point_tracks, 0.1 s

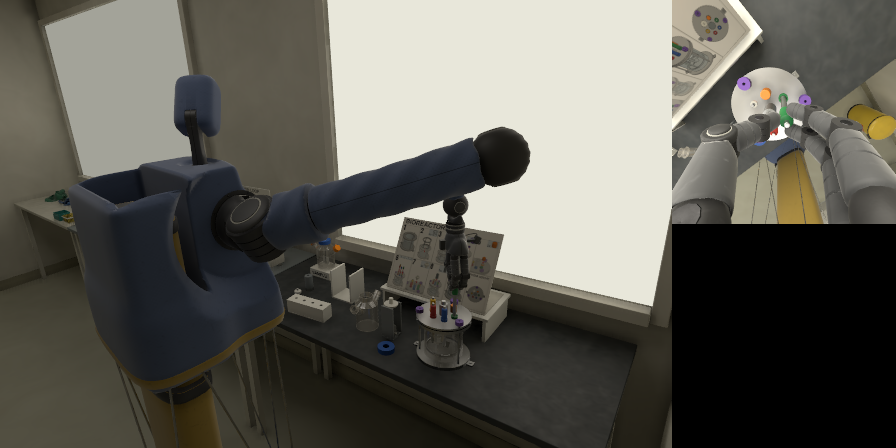R 388 193 1412, 7 96 28, 9 28 -96, 5, tips 0 -15 175, 15 12 177, -15 12 177. Base. Camera 954, -6 -94 -33
0: (454.1, 247.4, 1.378)
1: (452.5, 280.5, 1.424)
2: (455.1, 283.6, 1.400)
3: (0.000, -0.015, 0.175)
4: (0.015, 0.012, 0.177)
5: (-0.015, 0.012, 0.177)
base: (0.000, 0.000, 0.000)

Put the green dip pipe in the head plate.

0: (454.1, 255.7, 1.387)
1: (452.8, 288.6, 1.431)
2: (454.9, 291.2, 1.412)
3: (0.000, -0.003, 0.170)
4: (0.015, 0.002, 0.174)
5: (-0.015, 0.003, 0.173)
